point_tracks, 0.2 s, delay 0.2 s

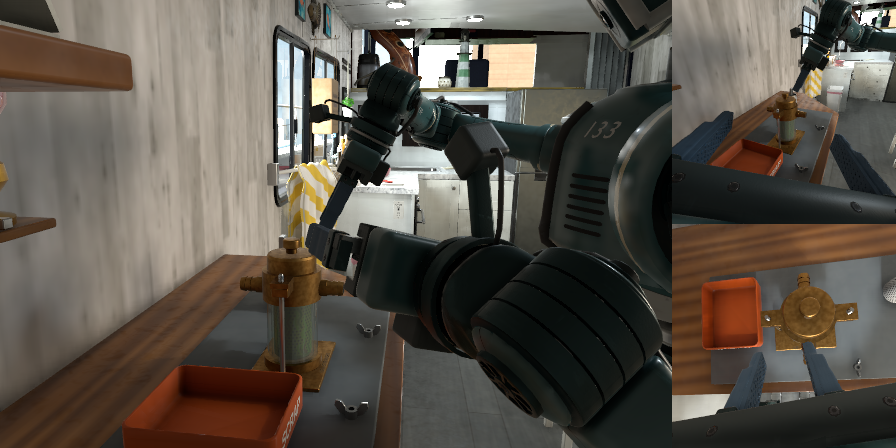R -11 -8 756, -45 88 17, 0 -19 98, 43. L 40 24 424, -29 -12 95, 93 21 31, 110. Base. Camera 1316, 0 -98 -20
0: (364.1, 145.2, 0.735)
1: (327.0, 221.5, 0.725)
2: (327.8, 213.9, 0.787)
10: (457.2, 285.6, 0.311)
11: (449.1, 265.2, 0.445)
12: (310.2, 235.6, 0.404)
base: (0.000, 0.000, 0.000)

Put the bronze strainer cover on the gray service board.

0: (361.1, 150.2, 0.781)
1: (314.6, 214.8, 0.766)
2: (313.9, 207.5, 0.827)
10: (457.2, 285.4, 0.311)
11: (449.0, 265.2, 0.445)
12: (310.1, 235.6, 0.404)
